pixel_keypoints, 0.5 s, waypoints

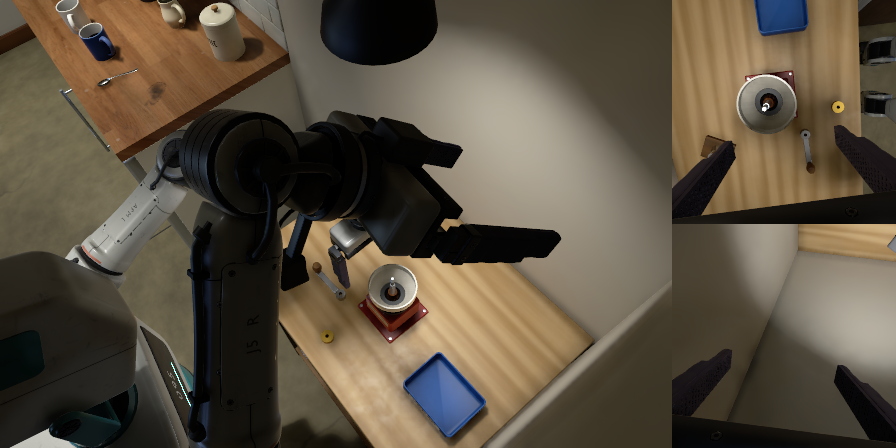R 146 -27 458, 80 5 60, -44 -63 64, 128. L 68 71 945, 10 51 85, -77 58 -26, 124. Base. Camera 1092, -10 -51 -85

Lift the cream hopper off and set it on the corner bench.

R562438500708534500607393500 L555544563528616558579552555 B500500500
